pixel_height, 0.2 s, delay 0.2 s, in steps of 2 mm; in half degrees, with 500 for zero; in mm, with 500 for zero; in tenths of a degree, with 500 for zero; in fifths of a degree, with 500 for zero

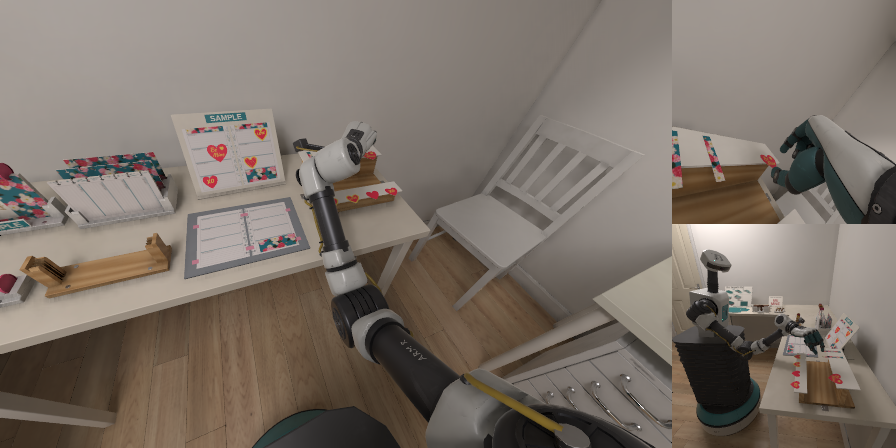R 86 316 613, 23 74 63, 25 -67 70, 13, tips 15 27 124, 15 67 125, 6 43 75, -10 40 66, -22 39 59. Base. Head -26 34. Camera 1262, 7 71 70, 100 -9 0

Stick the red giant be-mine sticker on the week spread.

R355148473500500500499t500500500i500500500m500500500r500500500l500500500 B529498464 E501500
